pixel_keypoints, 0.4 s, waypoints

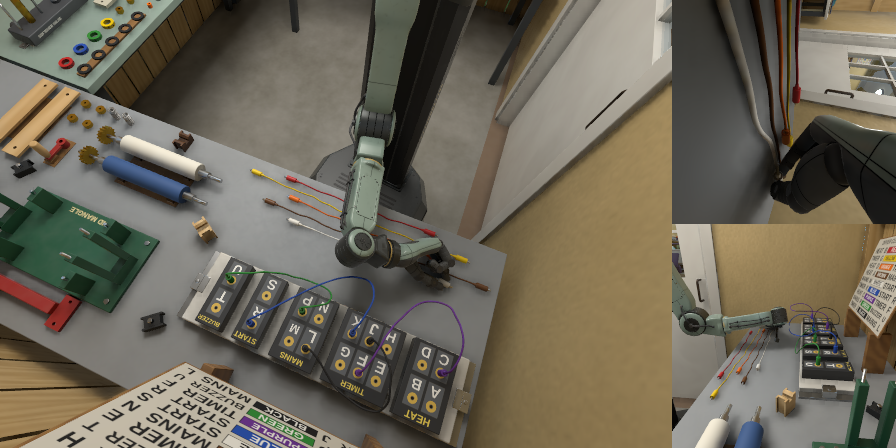R 261 138 858, 64 73 24, 67 -68 31, 1, tips 20 41 149, 22 70 150, 8 53 81, -14 50 72. Base. Camera 852, 2 -41 -91

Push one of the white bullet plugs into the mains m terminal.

R569516473594575473597570470t500504499i501495499m500500501r500500500 B500500500
